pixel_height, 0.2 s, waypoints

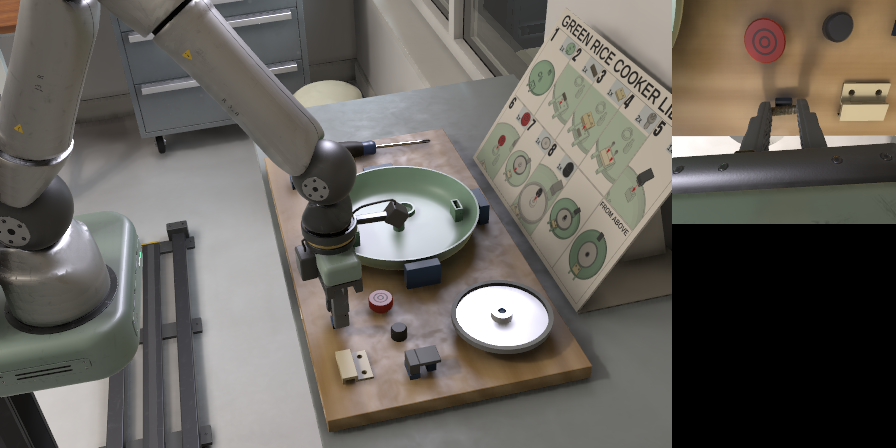R -51 729 776, 0 100 0, 28 0 -96, 25. Camera 778, -4 60 80, 100 7 0

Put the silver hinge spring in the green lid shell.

R335291071500500500495
